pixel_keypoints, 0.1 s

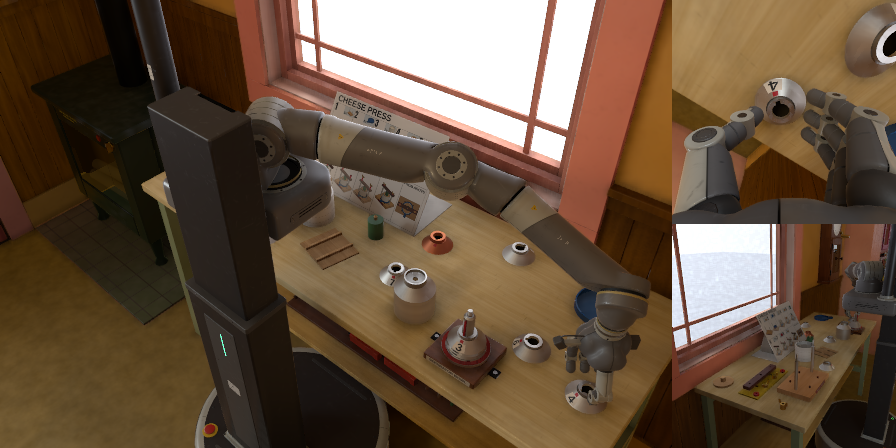R 546 336 1368, 5 73 68, 6 -68 73, 55, tips 0 -40 176, 30 37 178, 0 38 178, -30 38 178. Base. Camera 1219, -5 -76 -64

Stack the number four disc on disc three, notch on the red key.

R764689504754755510748723498t500512500i500488500m500488500r500488500 B500500500
